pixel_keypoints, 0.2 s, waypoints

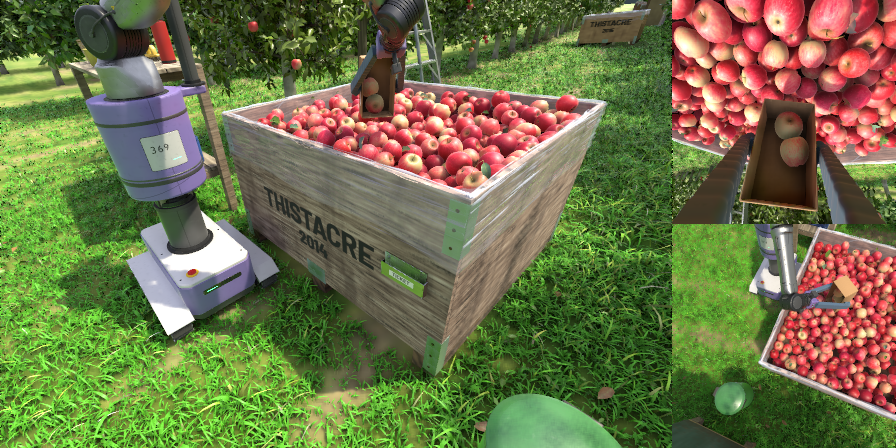R 150 -501 1149, 0 -2 100, -100 6 0, 128. Camera 1048, -5 -83 -55

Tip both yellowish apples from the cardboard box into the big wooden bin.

R545279501559292500522296499
